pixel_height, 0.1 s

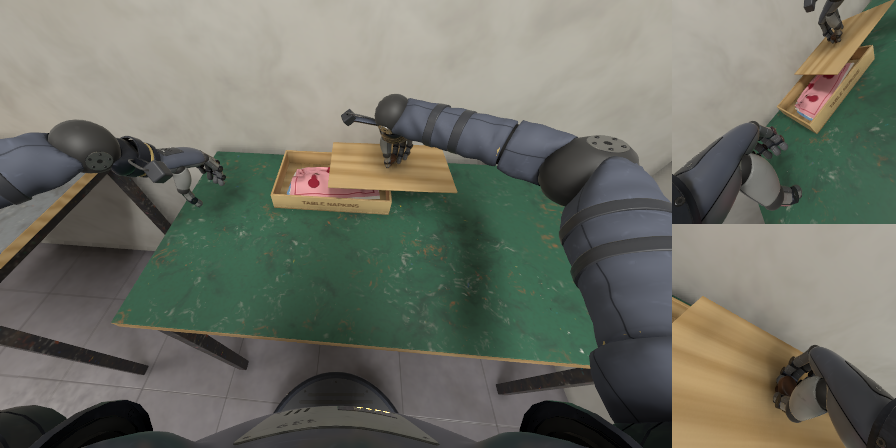R 151 448 577, 9 100 -1, 33 -2 94, 10, tips 15 36 123, 21 62 125, 4 60 125, -13 56 122, -28 58 109. L -290 397 406, 4 100 8, -44 8 -90, 54, tips 15 -12 125, 21 -81 125, 4 -82 125, -13 -82 121, -28 -84 109. Base. Head 0 52. Camera 558, 0 79 61, 100 0 0

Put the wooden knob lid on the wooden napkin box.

R369159111500500499490t500515495i499490497m500494498r500500500l500500500 L207190162500500500501t500500500i500500500r500500500l500500500 B500500500
